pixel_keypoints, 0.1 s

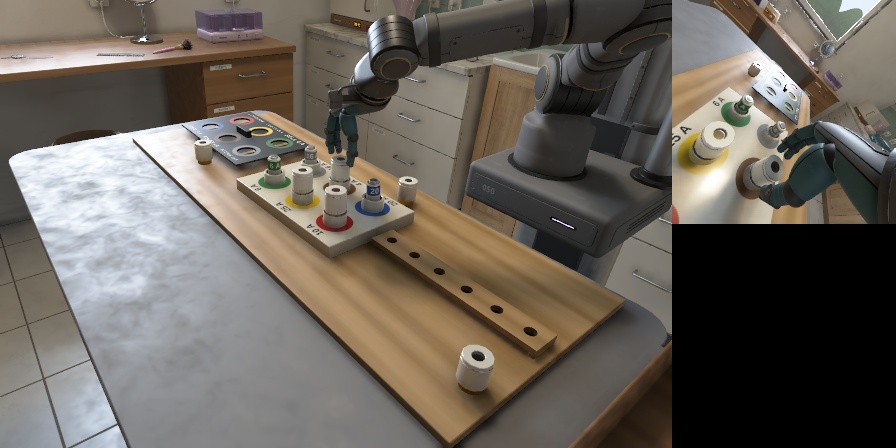R 10 -118 790, -5 86 52, -41 -49 77, 45, tips 12 10 104, 20 68 105, 5 68 105. Base. Camera 408, 4 -86 -52

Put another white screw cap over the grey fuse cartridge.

R526282409535411415506388417t500500500i500500500m500500500 B500500500
